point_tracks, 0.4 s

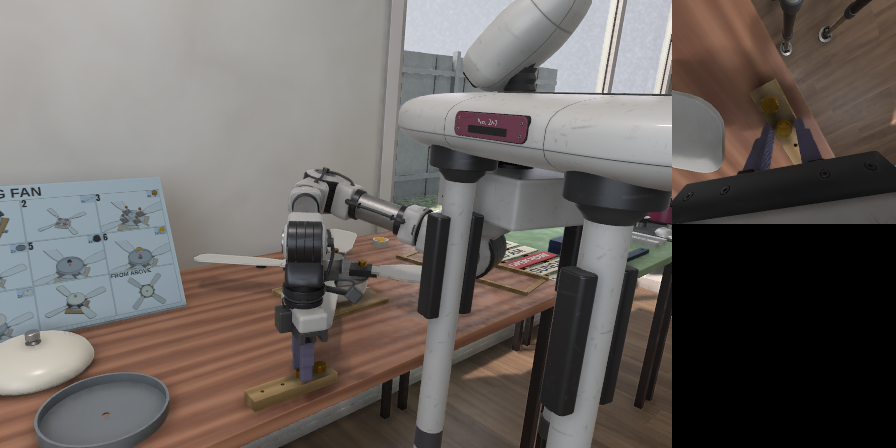R -57 244 840, -4 97 26, 36 25 -90, 30. Base. Camera 490, 4 -97 -25
0: (302.7, 301.2, 0.809)
1: (297.0, 359.1, 0.863)
2: (305.8, 374.2, 0.818)
base: (0.000, 0.000, 0.000)

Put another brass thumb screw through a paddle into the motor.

0: (302.6, 303.0, 0.810)
1: (298.3, 363.4, 0.856)
2: (304.1, 373.1, 0.827)
